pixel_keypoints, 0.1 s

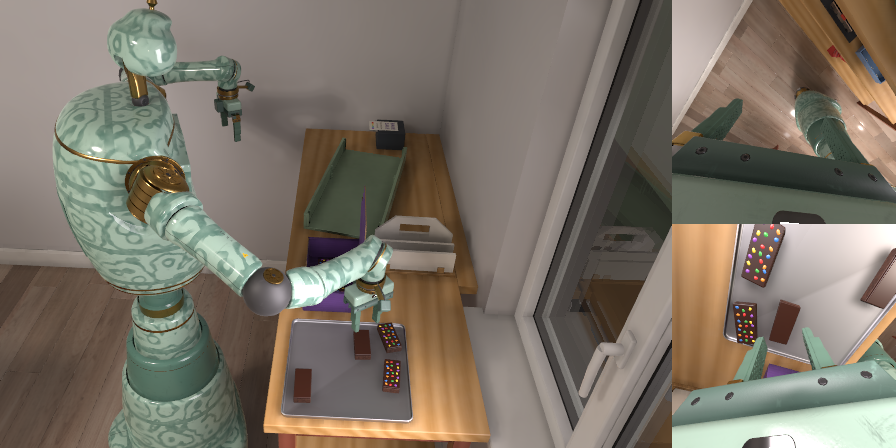R 73 237 1408, -4 80 60, -85 29 -45, 50. L -352 -315 1939, -4 80 59, 48 54 -70, 110. Base. Camera 1129, 4 -80 -59

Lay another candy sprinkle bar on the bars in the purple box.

R552588511560637507535647514 L392309500
